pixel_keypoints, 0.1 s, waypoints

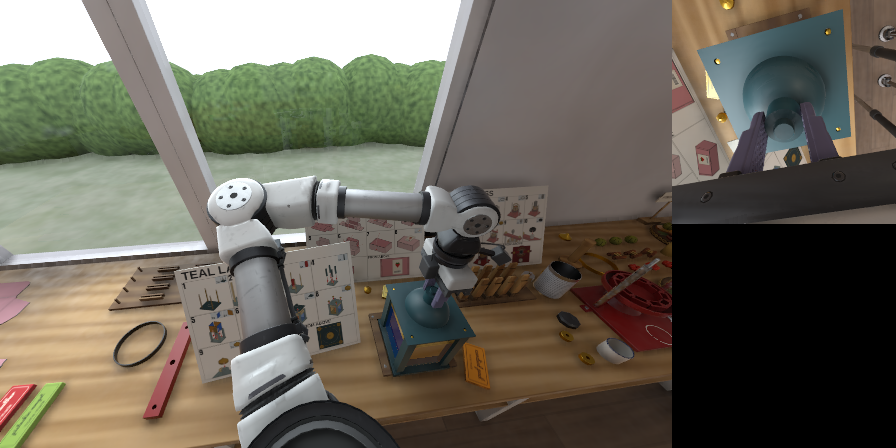R 214 155 494, 1 78 63, 11 62 -78, 33. Base. Head -7 39. Camera 674, 0 -78 -63

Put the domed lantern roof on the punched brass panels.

R613547498593597474598609525 B500500500 E499500
